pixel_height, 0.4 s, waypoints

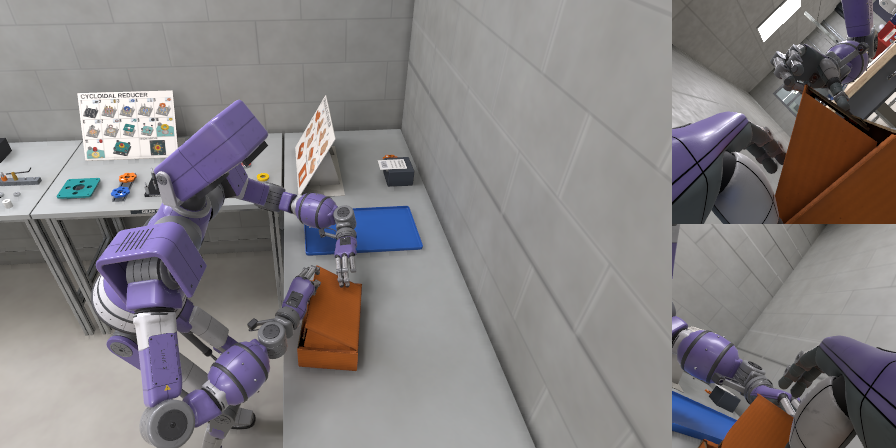R -69 941 899, 35 57 74, 25 -82 51, 72, tips 15 3 124, 24 90 125, 6 90 125, -10 40 66. L 33 995 971, 12 74 -67, 10 66 75, 73, tips 15 -3 124, 24 -91 125, 6 -91 125, -10 -41 66. Base. Camera 1093, 0 62 78, 100 0 0

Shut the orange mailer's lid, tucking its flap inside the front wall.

R308288140500499499501t495499500m500499500r500500500 L343281094504498499499t500500500i501501500m500500500r500500500
